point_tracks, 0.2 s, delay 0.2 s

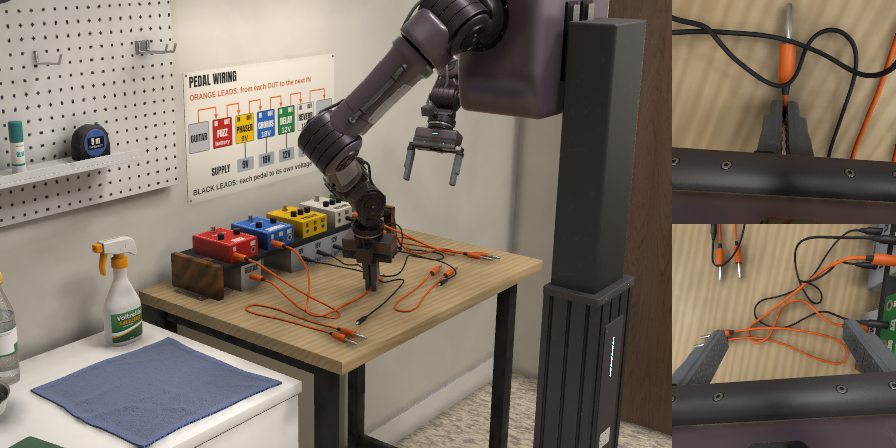R 229 -113 2350, -22 96 -15, -89 -13 44, 110. L 79 133 2114, 7 89 46, 93 10 -35, 3. Base. Camera 741, 1 -96 -28
0: (438.6, 130.3, 2.368)
1: (453.7, 179.9, 2.321)
2: (404.4, 174.0, 2.378)
10: (367.9, 235.5, 2.060)
11: (376.0, 284.2, 2.110)
12: (366.1, 282.9, 2.118)
base: (0.000, 0.000, 0.000)

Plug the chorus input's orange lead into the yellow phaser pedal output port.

0: (438.7, 130.3, 2.368)
1: (453.7, 179.8, 2.321)
2: (404.4, 174.0, 2.378)
10: (357.2, 237.4, 2.020)
11: (365.6, 287.0, 2.070)
12: (357.2, 285.7, 2.078)
